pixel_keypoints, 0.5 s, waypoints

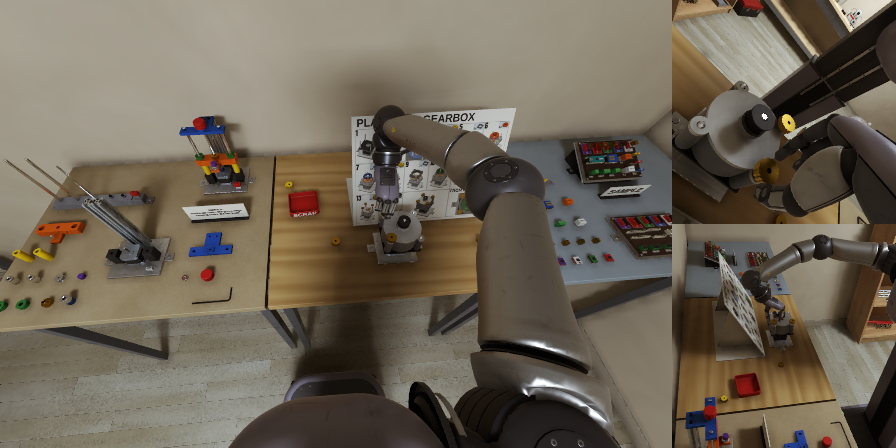R 124 -38 664, 0 54 84, -3 84 -54, 17, tips 12 19 104, 13 60 105, 6 37 62, -8 34 55. Base. Camera 669, 0 -55 -83

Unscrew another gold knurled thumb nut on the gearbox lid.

R558426504554475490543478515t500500500i500499500m500500500r500500500
